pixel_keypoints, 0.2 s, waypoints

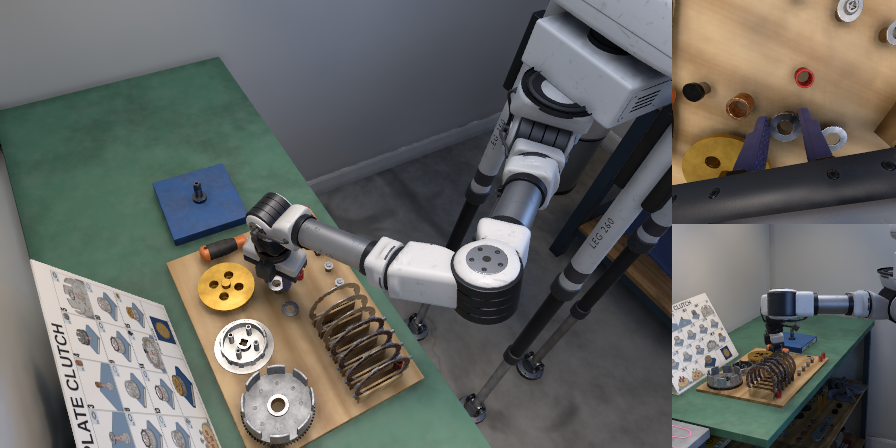R -118 114 1048, -4 56 83, 90 38 -21, 33. Base. Camera 933, 7 -62 -78

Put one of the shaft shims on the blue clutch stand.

R426506493426553490434558497 B500500500
